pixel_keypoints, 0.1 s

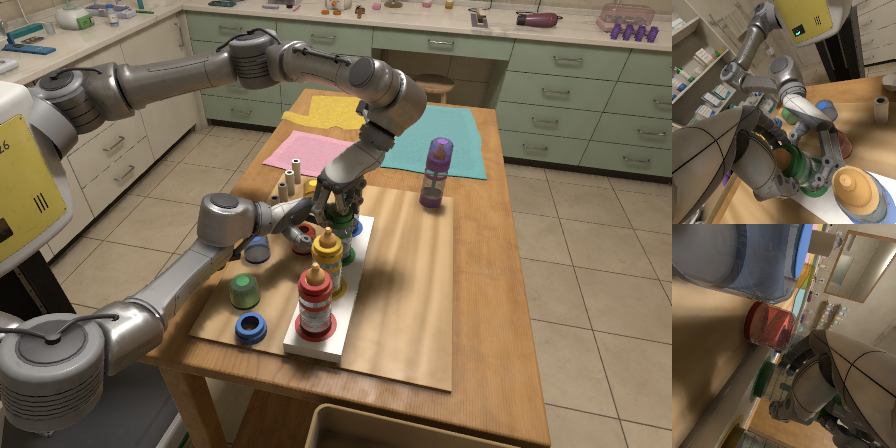R -1 35 844, 87 50 5, 30 -60 74, 48, tips 13 18 134, 25 82 136, 6 82 135, -11 81 132. L 6 -21 796, -2 77 63, 81 -36 47, 47, tips 13 -17 134, 26 -80 136, 7 -81 135, -11 -46 60. Base. Camera 1499, 2 -77 -64

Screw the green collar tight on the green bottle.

R446480500494538507501513494t495523495i499488498m500491497r500496499 L504400499513475495490489506t501483497i499510499m499511498r500501500 B500500500
